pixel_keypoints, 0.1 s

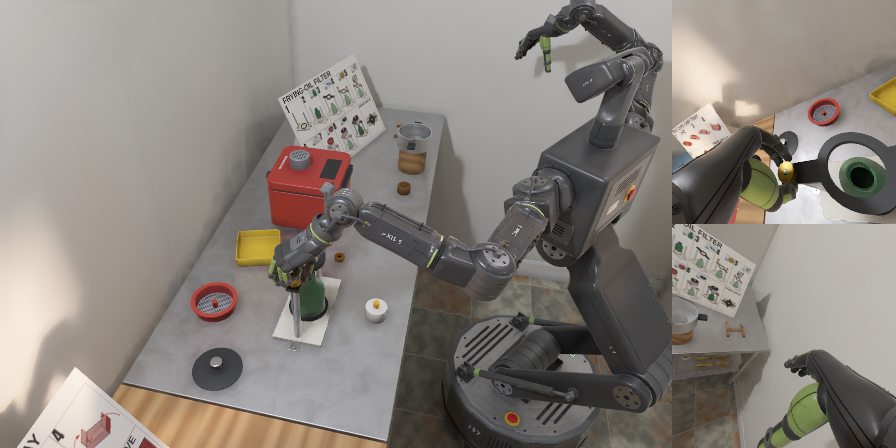R 612 -503 1682, 0 77 64, -54 -54 64, 96, tips 15 -12 123, 21 106 124, 4 106 125, -13 107 122, -28 104 102. L -90 117 1170, 0 76 65, 99 -10 12, 26, tips 15 -26 124, 24 -67 125, 6 -67 125, -10 -40 66, -22 -39 59. Base. Camera 1049, 0 -76 -65

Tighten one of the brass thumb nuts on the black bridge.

R704200500709267500680248500 L455518500469578501445581500t500503500i500503500m500499500r500500501l500500499 B500500500
